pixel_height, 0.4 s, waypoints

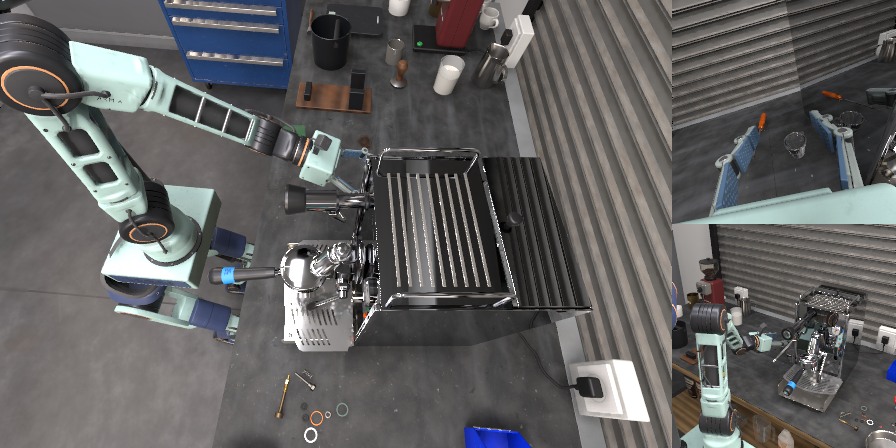R 124 619 413, 93 31 -20, -20 -2 -98, 88. Camera 779, 3 89 45, 100 -3 0

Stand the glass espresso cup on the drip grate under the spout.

R379204063500510500500
